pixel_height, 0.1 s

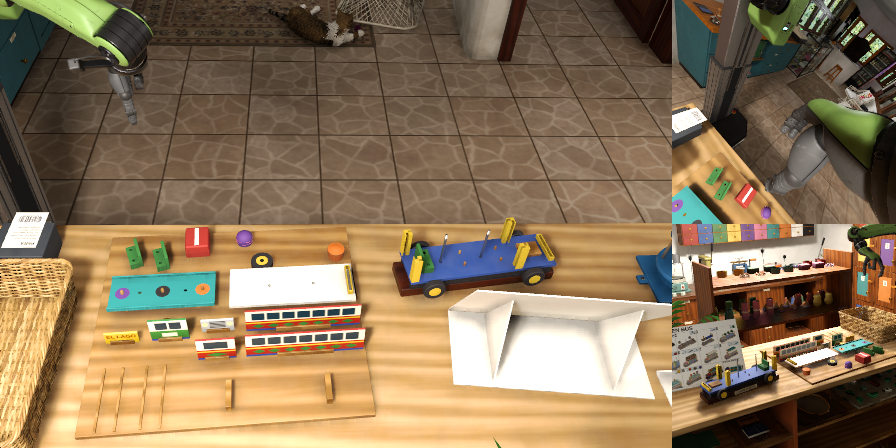R -360 709 991, 0 100 2, -36 -2 93, 72, tips 14 3 125, 24 90 125, 6 90 125, -10 40 66. Base. Camera 1172, 3 72 70, 100 -4 0

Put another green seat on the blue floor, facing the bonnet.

R127103463500500500499t500500500i500500501m500500500r500500500 B491500498
